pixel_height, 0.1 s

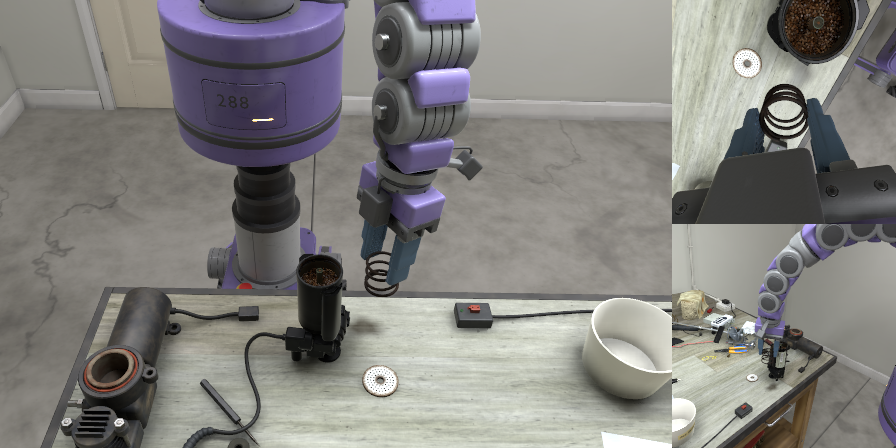R 75 513 516, -10 99 -7, -56 0 83, 43. Camera 677, 2 66 75, 100 -3 0

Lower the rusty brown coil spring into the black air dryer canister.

R375232213501500501490
